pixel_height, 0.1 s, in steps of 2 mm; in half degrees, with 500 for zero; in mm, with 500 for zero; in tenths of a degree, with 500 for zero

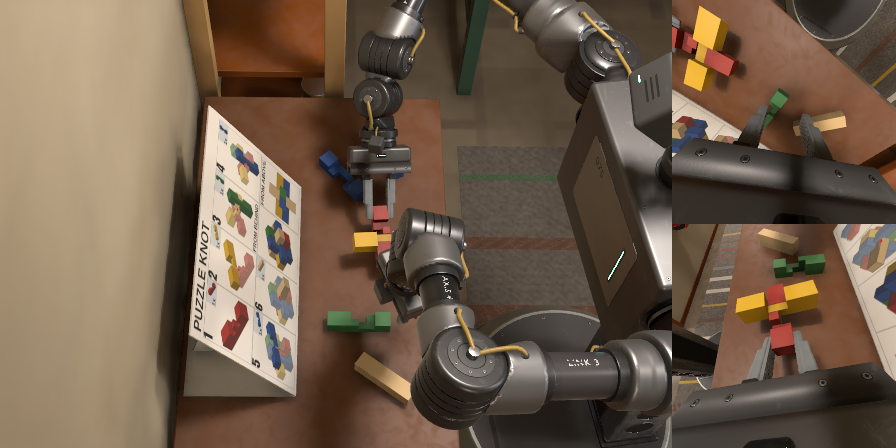R 95 1563 916, 2 64 -76, -99 -8 -10, 27. L 117 1499 702, -5 99 11, 37 12 -92, 46. Base. Camera 2440, 1 87 50, 100 -1 0

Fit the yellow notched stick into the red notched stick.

R377204443501518503473 L395304465493511515500 B500500500
